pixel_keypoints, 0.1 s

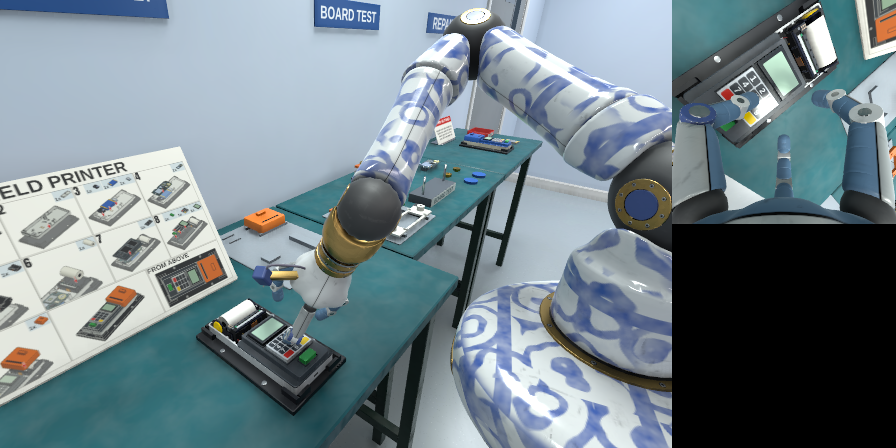R -63 147 585, -41 65 64, 19 -62 76, 69, tips 0 -40 145, 37 22 147, -38 22 147. Base. Camera 469, 2 -89 -45

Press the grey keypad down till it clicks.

R489583515453681515468609518t500496502i500500500m500500500 B500500500
